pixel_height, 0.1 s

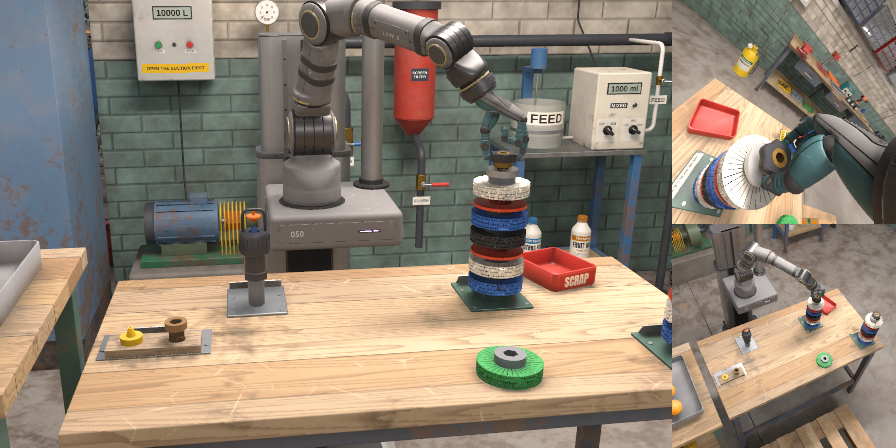R 298 277 1290, -1 100 0, 99 1 -17, 28, tips 11 10 104, 13 66 105, 5 37 55. Base. Camera 559, 0 30 95, 100 0 0

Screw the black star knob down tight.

R503154281500565499485t503518498i501483497m500500498 B500500500
